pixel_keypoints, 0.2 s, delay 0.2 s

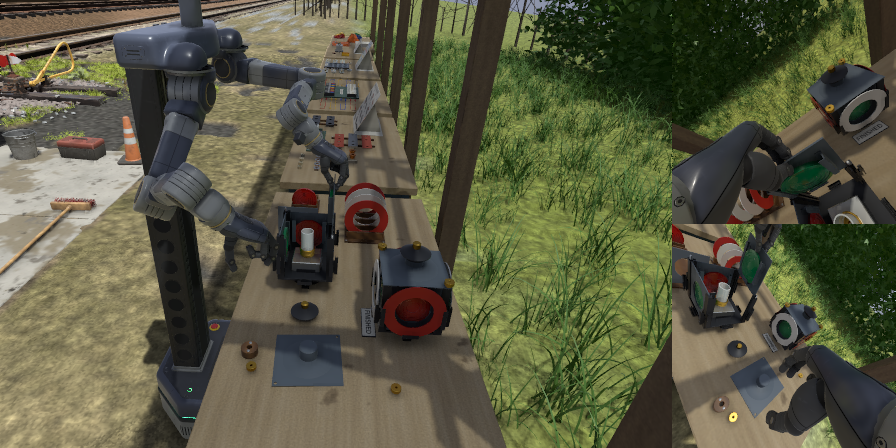R -189 84 944, -5 87 48, 88 -19 43, 58, tips 15 10 124, 24 83 125, 6 83 125, -10 40 66, -21 39 59. L -5 -114 1266, 2 88 48, -100 1 2, 0, tips 15 -42 124, 23 -53 125, 6 -53 124, -10 -43 56, -22 -42 51. Base. Camera 841, 5 -87 -48

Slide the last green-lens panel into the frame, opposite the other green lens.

R411484500399560502430549499t500500500i500500500m500500500r500500500l500500500 L497385503t510449459i492530481m497528479r500501500l500500500 B500500500
